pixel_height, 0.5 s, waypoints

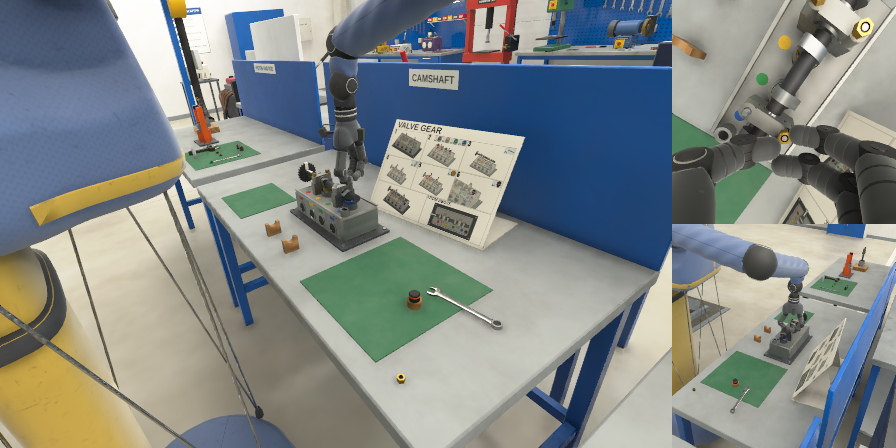R 8 388 981, 0 100 0, 46 0 89, 0, tips 0 -15 159, 15 14 162, -15 -2 154. Camera 539, -5 47 88, 100 10 0

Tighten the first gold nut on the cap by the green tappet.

R351180149500501500513t500494499i500505500m500515503
